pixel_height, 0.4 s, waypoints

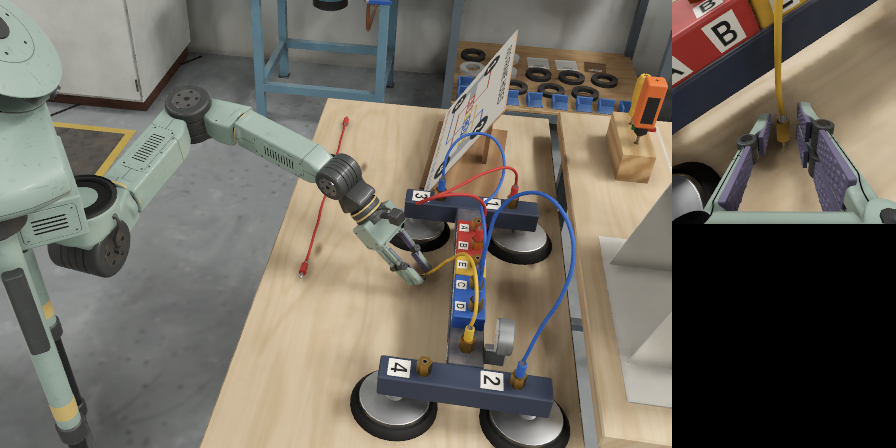R 175 978 1079, 65 69 -32, -63 24 -74, 28. Base. Camera 1023, 1 62 78, 100 -1 0

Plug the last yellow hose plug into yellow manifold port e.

R418271041500500500500 B500500500
